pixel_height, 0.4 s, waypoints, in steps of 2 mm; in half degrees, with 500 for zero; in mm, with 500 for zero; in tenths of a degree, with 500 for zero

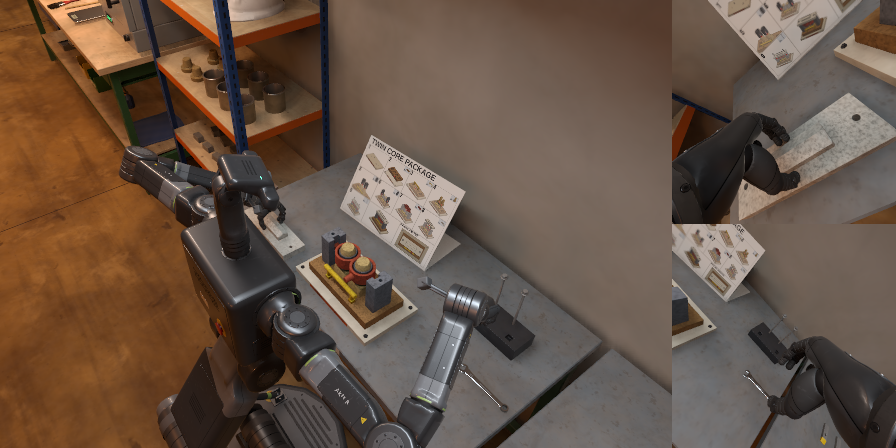R 302 1021 731, 0 100 0, 61 0 79, 50, tips 15 14 124, 23 79 126, 6 80 126, -10 40 66, -22 39 59. L -231 1287 1359, 0 100 0, -81 0 -58, 49, tips 15 -15 124, 24 -78 125, 7 -79 125, -10 -40 66, -21 -39 59. Base. Camera 2185, 0 69 72, 100 0 0

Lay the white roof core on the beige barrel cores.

R466324582500500500499t500500500i500500500m500500500r500500500l501501500 L271223445500500500501t500500500i500500500m500500500r500500500l500500500 B500500500
